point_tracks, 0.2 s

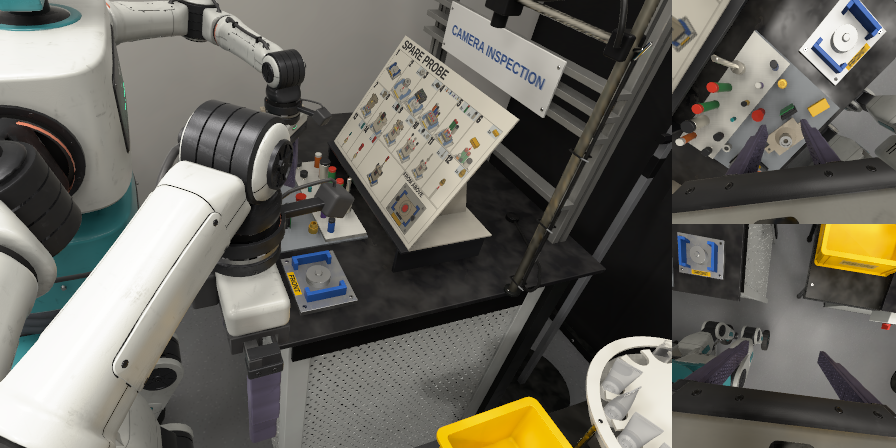R -93 149 486, -10 77 63, 35 62 -70, 128. L -113 -72 981, -8 77 63, -36 57 -74, 61. Base. Camera 653, 9 -77 -63
0: (242.4, 287.3, 0.410)
1: (231.9, 312.5, 0.538)
2: (263.2, 432.1, 0.434)
10: (281.9, 138.1, 0.905)
11: (272.4, 198.8, 0.950)
12: (289.4, 179.1, 1.011)
base: (0.000, 0.000, 0.000)

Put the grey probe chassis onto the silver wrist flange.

0: (242.0, 287.2, 0.410)
1: (231.6, 312.6, 0.537)
2: (262.9, 432.2, 0.433)
10: (274.5, 127.8, 0.937)
11: (268.8, 187.8, 0.980)
12: (278.4, 167.9, 1.043)
